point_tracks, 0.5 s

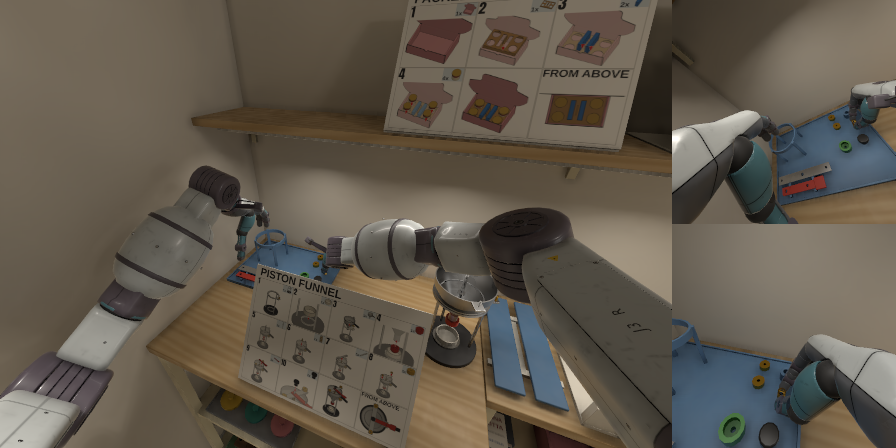R -34 160 980, -37 66 65, 45 -48 75, 1, tips 21 43 153, 24 74 155, 9 54 85. L -254 48 816, -7 85 52, -13 51 -85, 119, tips 22 30 142, 30 -146 143, 5 -146 144. Base. Camera 695, 0 -85 -52
0: (338.1, 246.5, 0.902)
1: (324.5, 267.7, 0.973)
2: (327.2, 264.4, 0.988)
3: (0.021, 0.043, 0.153)
4: (0.024, 0.074, 0.155)
5: (0.009, 0.054, 0.085)
10: (248.9, 204.2, 0.754)
11: (243.3, 252.3, 0.757)
12: (261.3, 226.8, 0.875)
13: (0.022, 0.030, 0.142)
14: (0.030, -0.146, 0.143)
15: (0.005, -0.146, 0.144)
base: (0.000, 0.000, 0.000)

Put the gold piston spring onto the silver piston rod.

0: (345.3, 237.6, 0.859)
1: (330.7, 260.2, 0.930)
2: (333.5, 256.8, 0.946)
3: (0.022, 0.049, 0.151)
4: (0.025, 0.068, 0.154)
5: (0.009, 0.054, 0.081)
10: (248.9, 204.2, 0.753)
11: (243.3, 252.2, 0.757)
12: (261.3, 226.8, 0.875)
13: (0.021, 0.030, 0.141)
